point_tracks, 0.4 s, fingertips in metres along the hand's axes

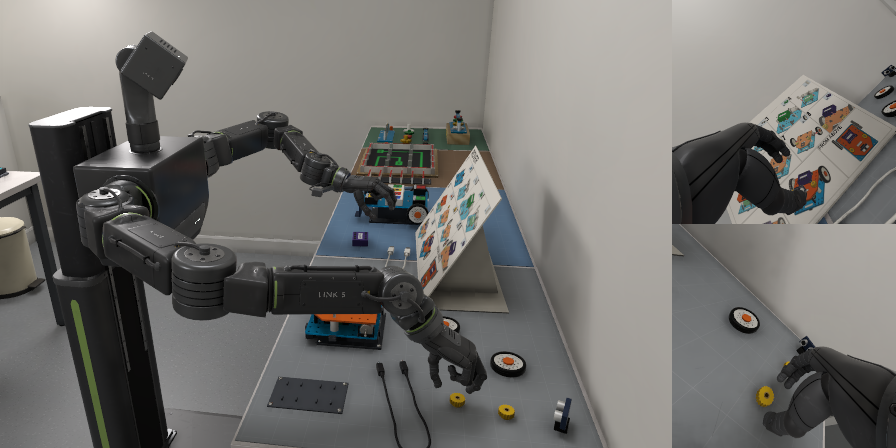R 196 264 922, 2 93 38, 99 4 -15, 38, tips 13 14 104, 20 65 106, 5 65 105, -8 34 56, -18 33 51. L 115 -34 1387, 56 82 13, -76 45 47, 43, tips 13 -12 104, 20 -67 105, 5 -68 105, -8 -34 55, -18 -33 50. Base. Camera 645, -1 -92 -38
0: (457.1, 319.9, 0.876)
1: (435.2, 380.5, 0.926)
2: (470.6, 383.3, 0.918)
3 thumb: (0.013, 0.014, 0.104)
4 index: (0.020, 0.065, 0.106)
5 middle: (0.005, 0.065, 0.105)
6 ring: (-0.008, 0.034, 0.056)
7 little: (-0.018, 0.033, 0.051)
10: (354.3, 169.5, 1.372)
11: (370.9, 215.2, 1.402)
12: (391.2, 203.5, 1.372)
13 thumb: (0.013, -0.012, 0.104)
14 index: (0.020, -0.067, 0.105)
15 middle: (0.005, -0.068, 0.105)
16 ring: (-0.008, -0.034, 0.055)
17 little: (-0.018, -0.033, 0.050)
base: (0.000, 0.000, 0.000)

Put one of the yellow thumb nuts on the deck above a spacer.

0: (461.0, 336.3, 0.892)
1: (439.3, 395.1, 0.942)
2: (474.3, 397.9, 0.933)
3 thumb: (0.013, 0.013, 0.105)
5 middle: (0.005, 0.065, 0.106)
10: (354.7, 169.9, 1.371)
11: (371.2, 215.6, 1.402)
12: (391.6, 203.9, 1.372)
13 thumb: (0.013, -0.011, 0.104)
16 ring: (-0.008, -0.034, 0.056)
17 little: (-0.017, -0.032, 0.050)
